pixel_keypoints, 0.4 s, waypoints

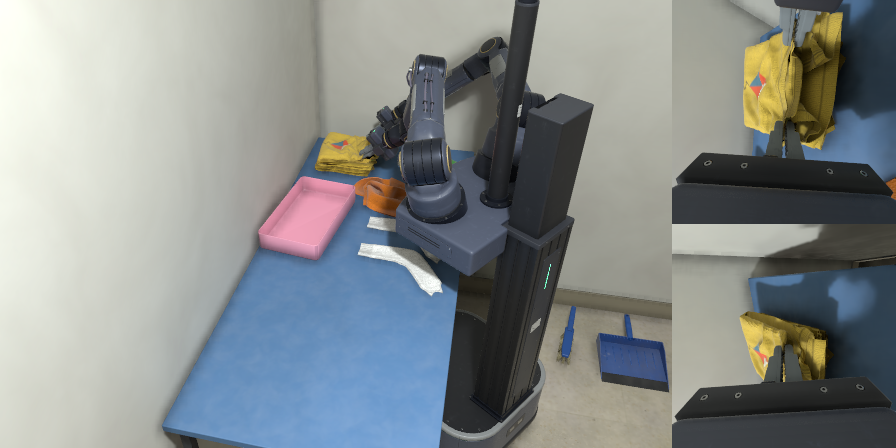R 129 -325 2221, -75 50 44, 65 68 34, 3. L 99 -252 2127, -66 28 70, 65 68 34, 4. Base. Camera 1159, -3 -80 -60

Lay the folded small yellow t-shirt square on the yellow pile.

R563343499535366498541376500 L555377499535401500528391498 B500500500
